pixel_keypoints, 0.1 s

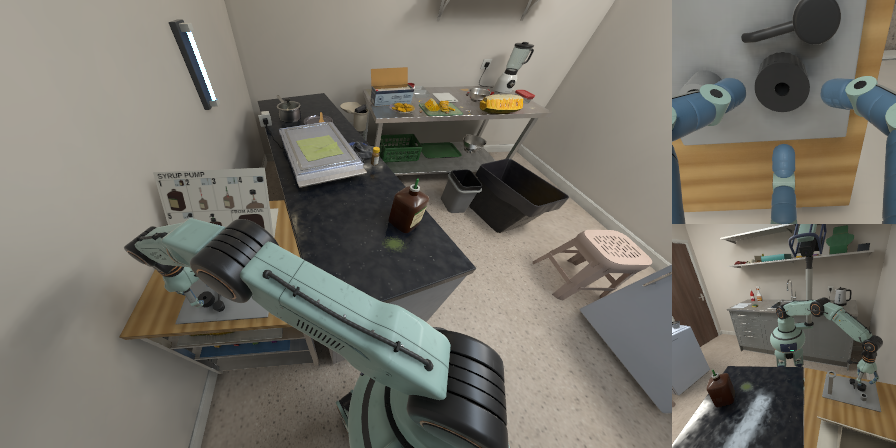R -449 223 730, 0 67 74, -49 64 -59, 57, tips 0 -37 146, 31 18 146, -31 18 146. Base. Camera 1569, 0 -67 -74

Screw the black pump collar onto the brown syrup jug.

R345573501374584505352617497t500499501i502501501m498501501 B500500500
